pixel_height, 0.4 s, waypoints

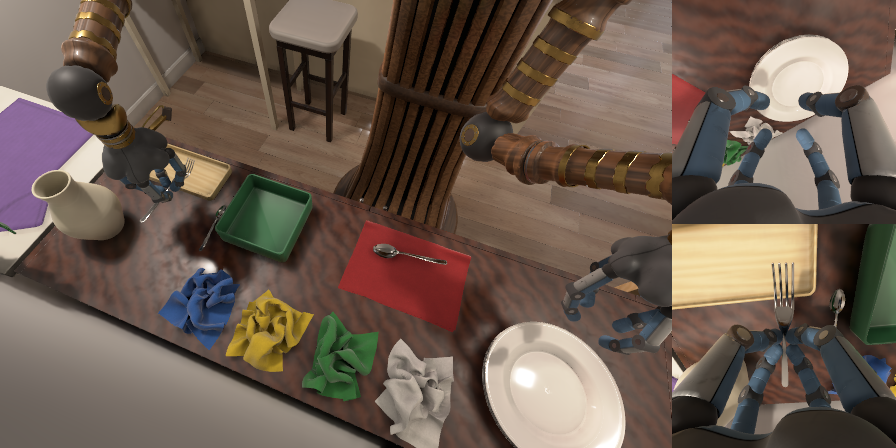R -397 638 431, 1 100 4, 31 4 -95, 13, tips 0 -16 179, 16 0 178, 1 17 178, -15 -1 178. L 471 557 111, -14 93 -35, 97 6 -23, 60, tips 0 40 179, 39 0 179, 0 -39 179, -40 0 179. Base. Camera 745, 2 88 47, 100 -2 0

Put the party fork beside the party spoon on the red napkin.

R227201109498546503487t500502499i497497498m497497498r505503497 L598318188500500500501t500500500i500500500m500500500r500500500 B500500500
